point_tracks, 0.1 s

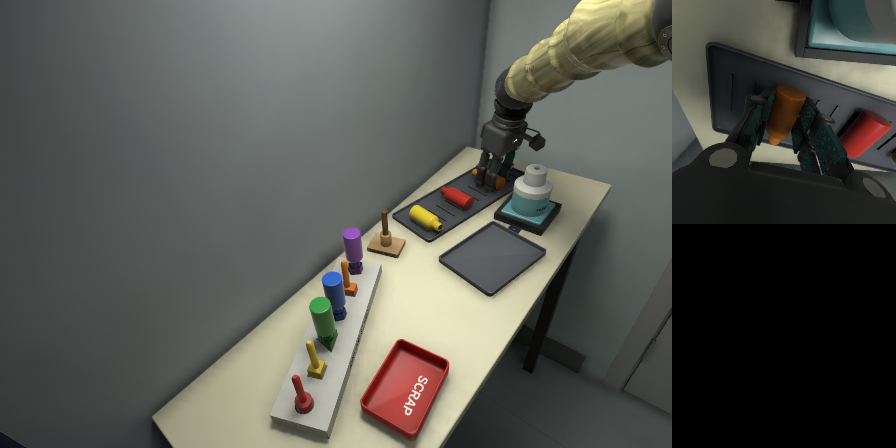R 377 -115 965, 5 70 72, -81 44 -38, 32. Camera 1397, -13 -77 -63
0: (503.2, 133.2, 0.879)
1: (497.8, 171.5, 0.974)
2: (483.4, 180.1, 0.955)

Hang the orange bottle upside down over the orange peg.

0: (503.8, 129.6, 0.872)
1: (497.7, 168.8, 0.967)
2: (484.4, 176.6, 0.949)
